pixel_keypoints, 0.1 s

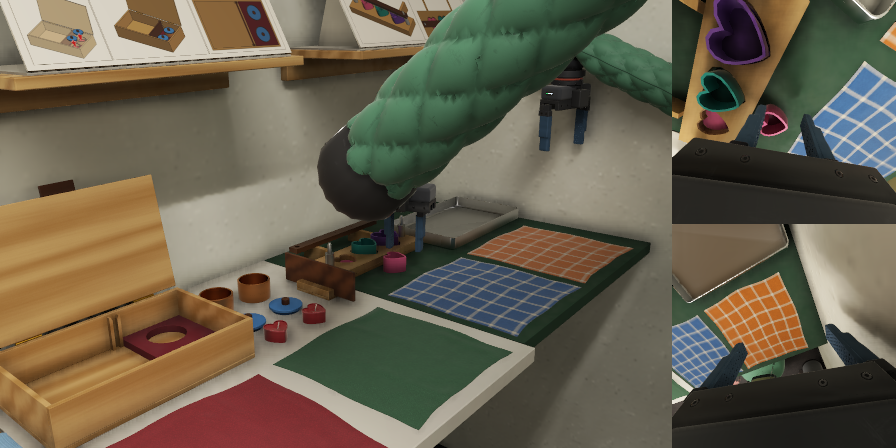R 486 -177 1416, 2 96 30, 80 -19 57, 110. L 135 38 1301, 2 95 30, 91 11 -40, 49. Camera 475, -2 -95 -30

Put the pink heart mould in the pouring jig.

R728292500705382500741371500 L565452498581543498547536499
